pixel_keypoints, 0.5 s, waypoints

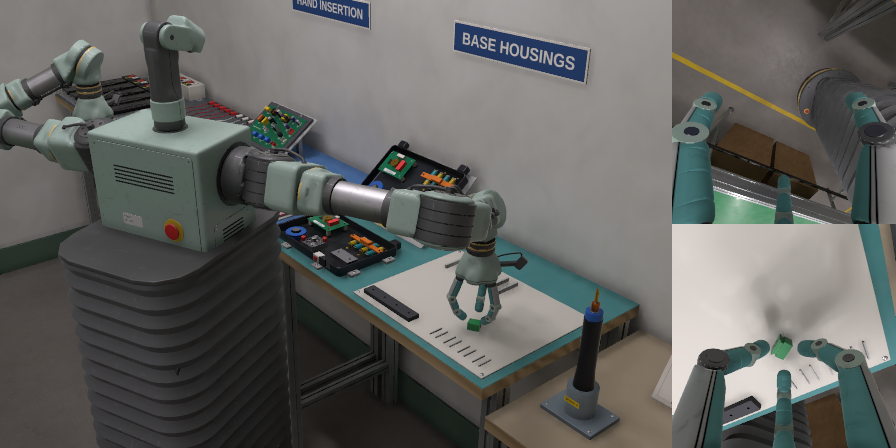R 296 189 1630, 2 90 43, -42 40 -81, 37, tips 0 -27 147, 23 13 146, -23 13 146. L -594 -177 1930, 2 90 44, 100 -6 8, 142, tips 0 82 147, 71 -41 147, -71 -41 147. Base. Camera 1711, -2 -90 -44

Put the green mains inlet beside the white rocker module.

R639572507639634509632656506t500500500i500500500m500500500 L257325500297391500232396500 B500500500
